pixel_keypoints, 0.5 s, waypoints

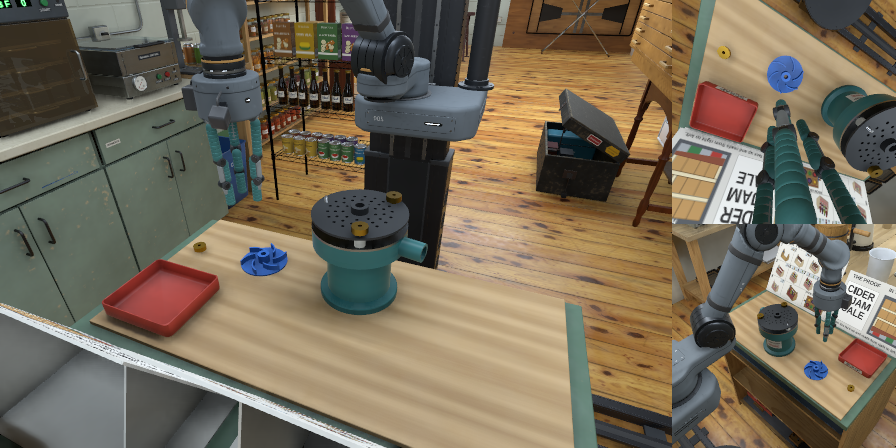R -165 -57 716, 1 85 52, 69 -39 62, 37. Base. Camera 1334, -2 -85 -52

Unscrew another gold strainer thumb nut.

R471338361457455394494449355 B500500500
